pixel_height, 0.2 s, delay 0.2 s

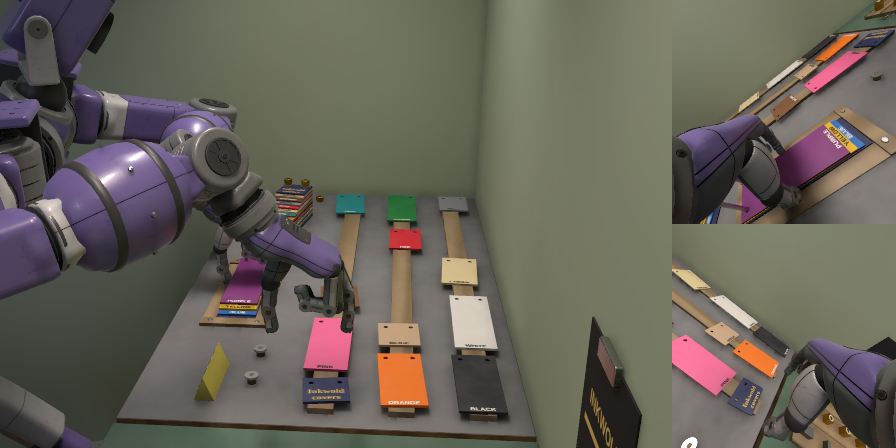R -31 436 836, 0 100 0, 100 0 -1, 48, tips 15 4 125, 15 90 126, 6 44 74, -10 40 66. L -142 538 1191, 2 100 2, -100 1 9, 35, tips 15 -13 124, 15 -81 126, 6 -45 63, -10 -43 56. Base. Camera 558, 0 35 94, 100 0 0

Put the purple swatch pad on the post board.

R316318122500500500501t500500500i499501500m500500500r500500500 L247274023500500500503t500501500i500498500m500500500r500500500 B500500500
